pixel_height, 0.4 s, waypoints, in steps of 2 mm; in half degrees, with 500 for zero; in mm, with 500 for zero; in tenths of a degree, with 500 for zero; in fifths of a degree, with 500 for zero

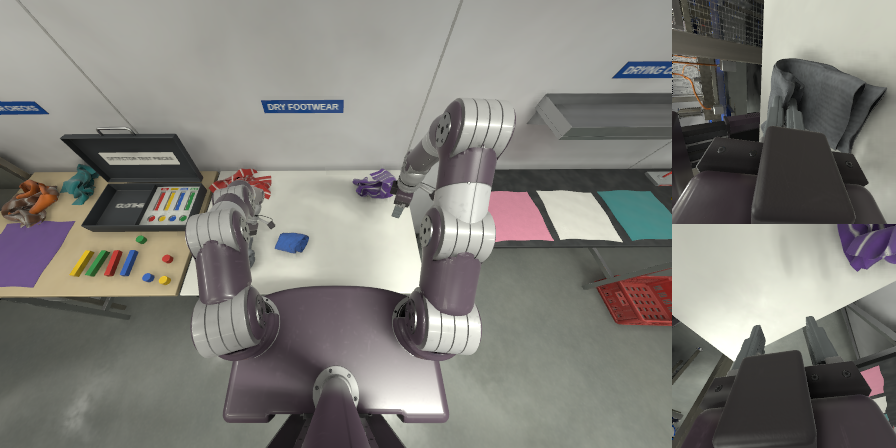R 227 677 460, 0 100 1, 35 -1 94, 60. L -364 797 331, -25 53 -81, 7 84 54, 8. Base. Head 0 60. Camera 1690, 0 87 50, 100 0 0

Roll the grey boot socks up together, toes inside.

R397206507 L240250448504500500524 B500500500
